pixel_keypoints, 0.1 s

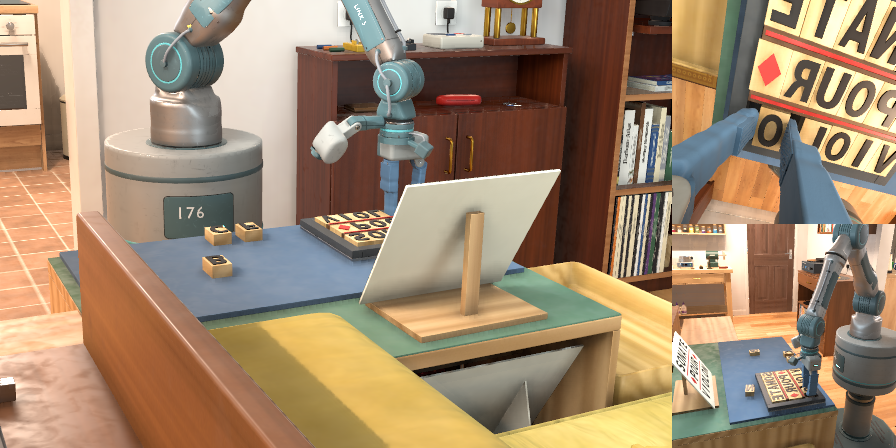R 110 -26 1814, -2 96 28, -90 10 -43, 33. Base. Camera 515, 2 -96 -28

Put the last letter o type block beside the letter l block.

R558390501566479500546482502 B500500500
